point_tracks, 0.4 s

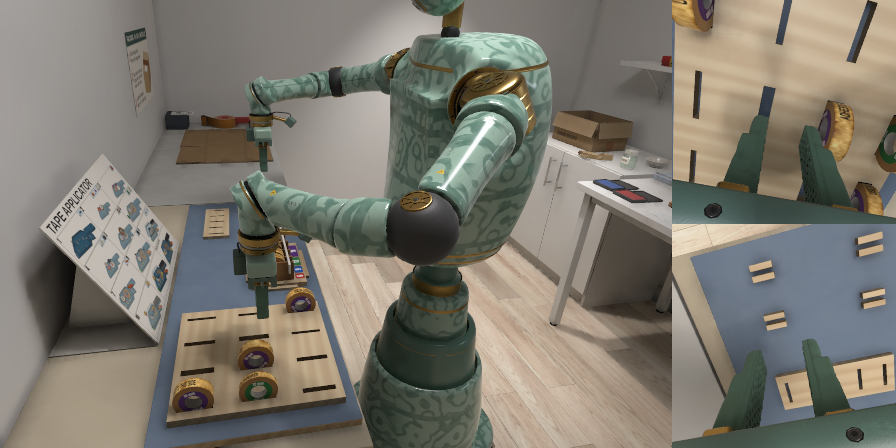R -215 -174 1351, -3 90 43, 20 43 -88, 30. L -134 148 822, -3 90 43, 21 42 -88, 26. Base. Camera 602, 4 -90 -43
0: (260.9, 124.2, 1.299)
1: (262.1, 161.7, 1.373)
2: (263.2, 167.0, 1.329)
10: (258.6, 246.4, 0.770)
11: (262.0, 312.6, 0.801)
12: (260.2, 297.6, 0.842)
base: (0.000, 0.000, 0.000)

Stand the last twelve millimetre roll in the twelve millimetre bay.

0: (260.8, 124.2, 1.299)
1: (262.1, 161.7, 1.373)
2: (263.2, 167.1, 1.329)
10: (254.5, 281.0, 0.688)
11: (258.5, 353.4, 0.719)
12: (256.7, 334.7, 0.760)
